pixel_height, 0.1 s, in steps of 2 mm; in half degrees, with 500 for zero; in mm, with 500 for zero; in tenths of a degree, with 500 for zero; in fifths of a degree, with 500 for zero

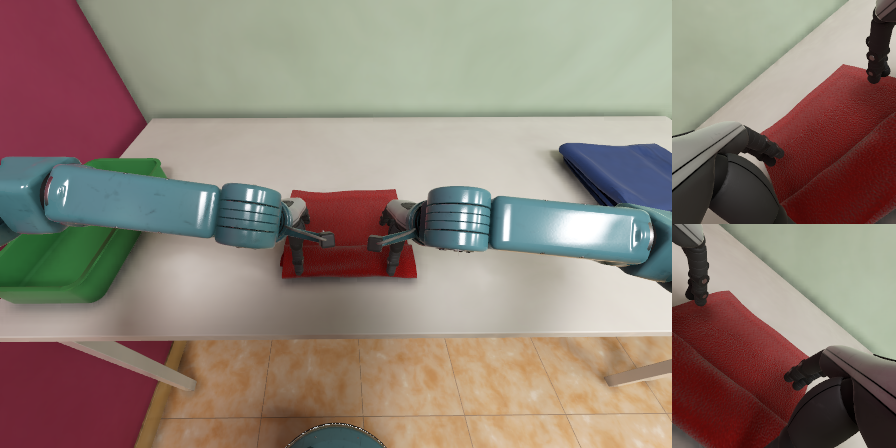R 104 422 303, -9 100 0, -1 0 100, 96, tips 19 -8 124, 21 106 124, 4 107 125. L -68 423 308, 9 100 0, 0 0 -100, 96, tips 15 12 123, 21 -106 124, 5 -107 126. Base. Head 0 50. Camera 1291, 0 77 64, 100 0 0

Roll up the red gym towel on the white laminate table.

R388243434500500500500t495501500i500498501m500498500 L300241434t500496502i500505501m500502500 B500500500
